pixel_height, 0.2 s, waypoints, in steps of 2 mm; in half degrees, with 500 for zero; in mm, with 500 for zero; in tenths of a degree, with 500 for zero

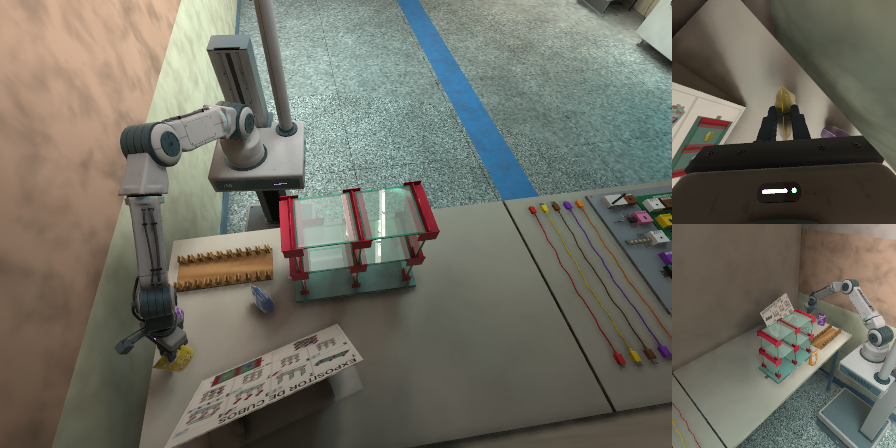R -461 872 131, -22 90 -37, -87 -1 50, 19. Base. Camera 1825, -1 85 53, 100 1 0

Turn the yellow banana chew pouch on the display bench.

R167353476501437500498 B500500500
